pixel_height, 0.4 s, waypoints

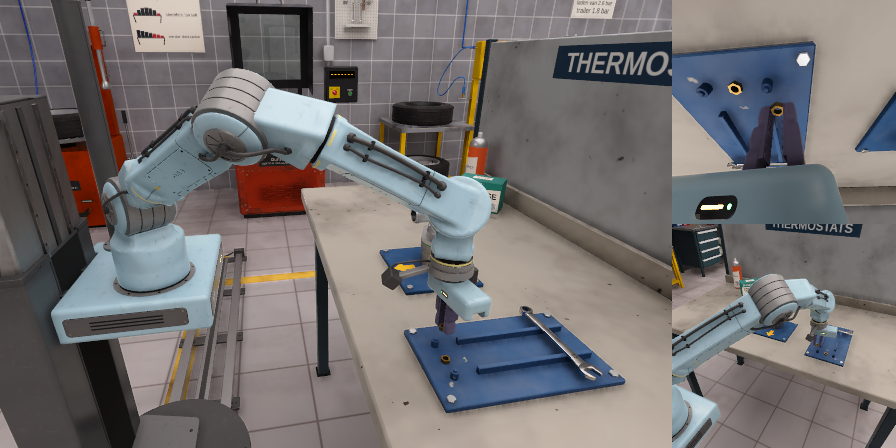R 175 393 528, 0 100 1, -32 0 95, 12. Base. Camera 440, 0 39 92, 100 0 0

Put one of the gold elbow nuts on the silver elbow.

R446277082500453500488
